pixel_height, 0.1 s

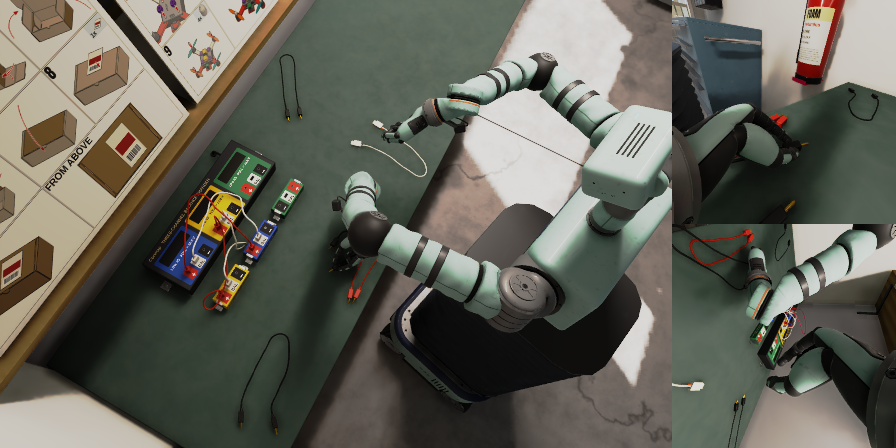R 220 1121 697, -47 77 44, -68 0 -73, 10, tips 12 23 105, 13 56 106, 6 36 62. L 110 1306 411, -61 62 -49, -63 0 78, 1, tips 13 -29 104, 13 -49 105, 6 -37 55. Base. Camera 1333, 7 93 37, 100 -8 0

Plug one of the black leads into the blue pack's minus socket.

R389131213500500500501t499500501i500500500m500500500 L337259057508496504499t500493498i501507498m500499498 B500500500
